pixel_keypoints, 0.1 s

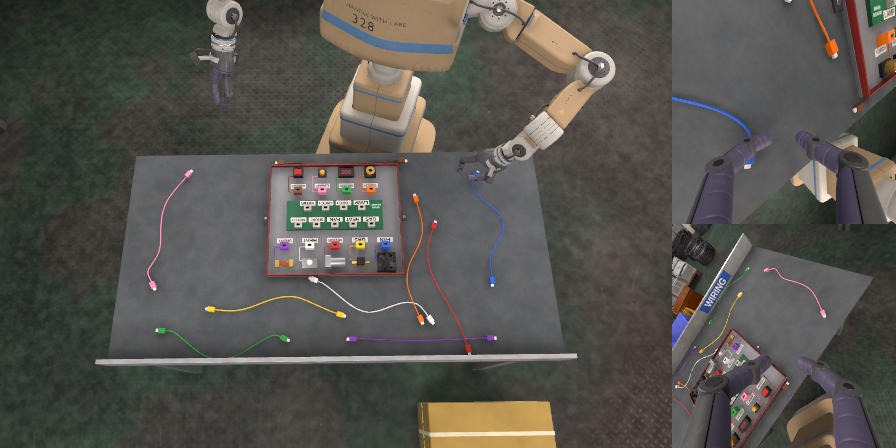R -314 -330 1342, -17 80 57, -52 -56 64, 27, tips 0 -23 146, 0 21 147. L 404 -158 1534, -45 24 86, -83 -48 -30, 26, tips 0 21 146, 0 -21 146. Base. Camera 1437, 0 -34 -94

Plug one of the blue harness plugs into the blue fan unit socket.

R386253500389324498380312502i500500500 L652407493621416500635430498t500500500i500499500 B500500500
